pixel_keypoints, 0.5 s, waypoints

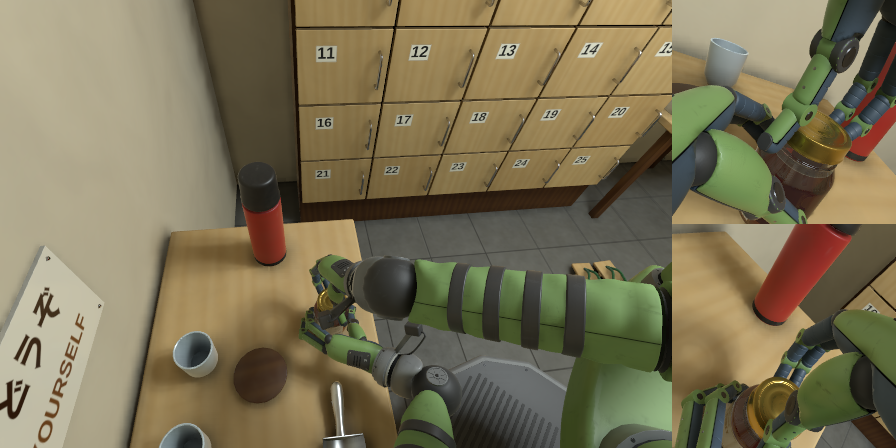R -4 152 675, -5 63 78, -49 -69 53, 58, tips 15 6 146, 23 79 144, 6 79 144. L -6 184 733, -28 -32 91, 96 -4 28, 71, tips 14 3 147, 23 -82 144, 6 -83 144. Camera 720, 5 -62 -78

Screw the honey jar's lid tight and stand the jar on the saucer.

R500570505497642507497595504t504538501i497473493m500486497 L513688500514630497479635504t502469503i498525495m500515496
